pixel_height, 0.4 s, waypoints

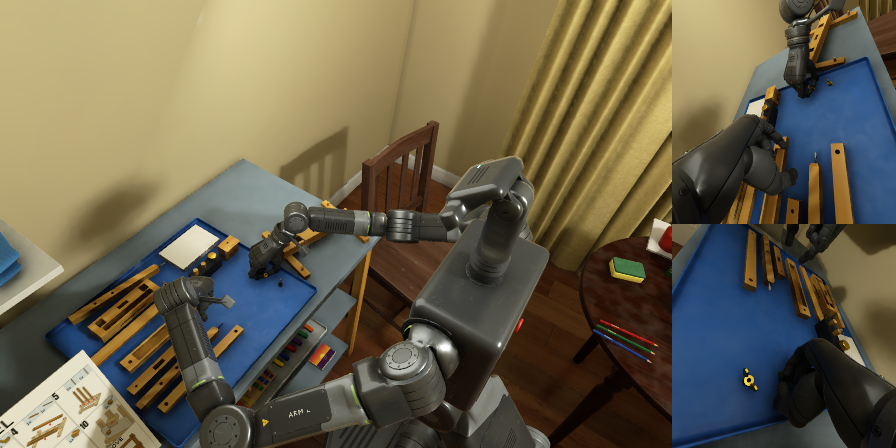R -129 1137 872, 0 100 0, -89 0 -45, 1, tips 18 34 106, 18 57 108, 6 44 69, -10 40 61, -21 39 55. L -252 1031 682, 0 100 1, -5 1 -100, 20, tips 15 -23 124, 15 -72 125, 7 -44 74, -10 -40 66, -21 -39 59. Base. Camera 1137, 5 72 70, 100 -7 0

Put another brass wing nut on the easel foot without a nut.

R265273014500502500499t500503499i501495498m500500497r500501496l500500497 L206308106500500500501t500500500i500500500m500500500r500500500l500500499 B500500500
